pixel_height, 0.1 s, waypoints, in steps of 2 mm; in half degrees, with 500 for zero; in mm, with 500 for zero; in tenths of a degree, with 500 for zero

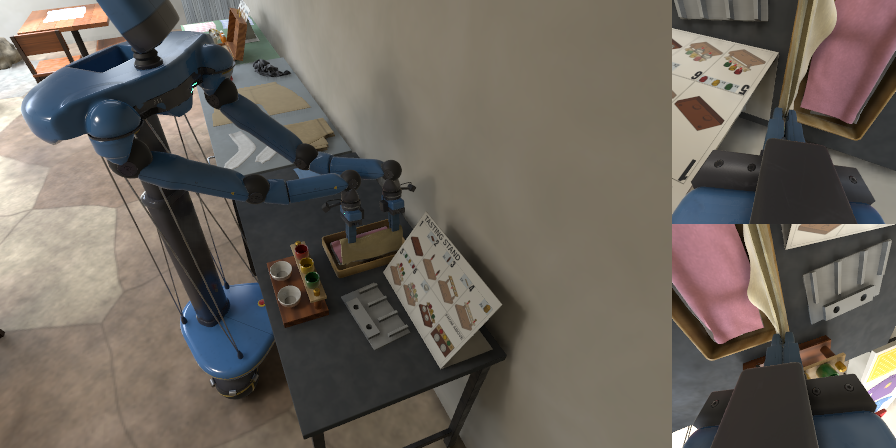R 22 1036 1034, 0 96 -29, 33 -28 -90, 5. L 185 1037 1092, 9 96 -26, -33 28 90, 7. Base. Camera 2015, -2 68 73, 100 3 0

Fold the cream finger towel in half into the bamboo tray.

R349238480501499498495 L392227480500500499499 B500500499
